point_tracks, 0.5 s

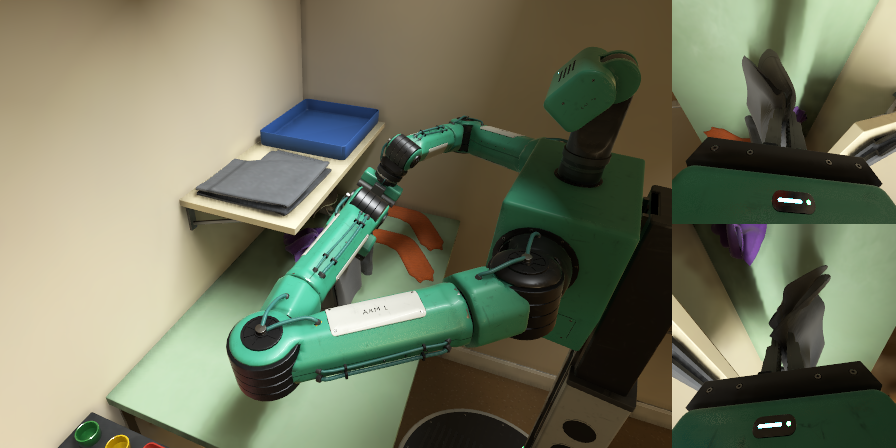R 71 -26 1200, -48 74 47, 83 56 -4, 9. L 0 76 1048, -29 51 81, -84 -54 4, 8. Base. Camera 953, 2 -83 -56
0: (383.9, 178.9, 1.144)
1: (356.4, 210.6, 1.200)
2: (365.1, 216.5, 1.199)
10: (351.0, 230.0, 0.950)
11: (330.1, 251.5, 1.048)
12: (339.9, 257.8, 1.047)
base: (0.000, 0.000, 0.000)

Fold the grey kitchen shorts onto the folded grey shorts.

0: (384.6, 169.6, 1.128)
1: (357.3, 202.5, 1.185)
2: (365.0, 207.7, 1.184)
10: (351.7, 219.5, 0.935)
11: (331.0, 242.7, 1.033)
12: (339.5, 248.3, 1.032)
